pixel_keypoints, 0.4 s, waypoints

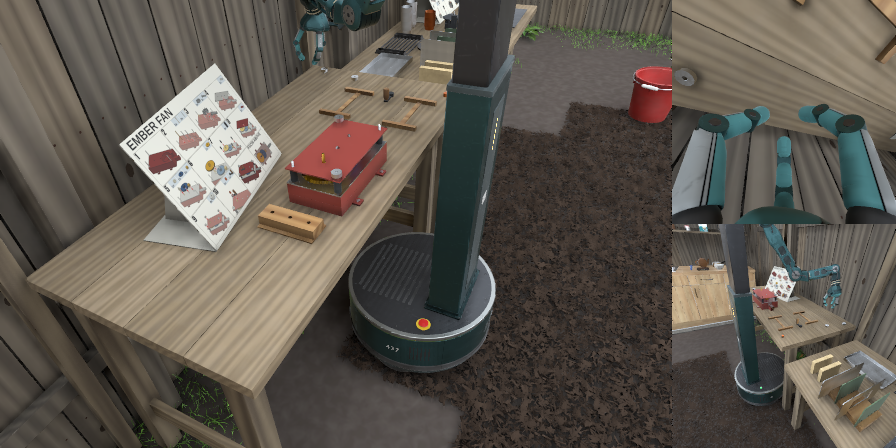R -86 -576 1656, -14 83 53, -55 38 -74, 41, tips 0 -29 152, 25 14 153, -25 14 152. Base. Camera 1543, -6 -77 -64

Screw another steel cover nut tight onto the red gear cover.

R479173529482222534478230529t500501500i500500500m500500500 B500500500
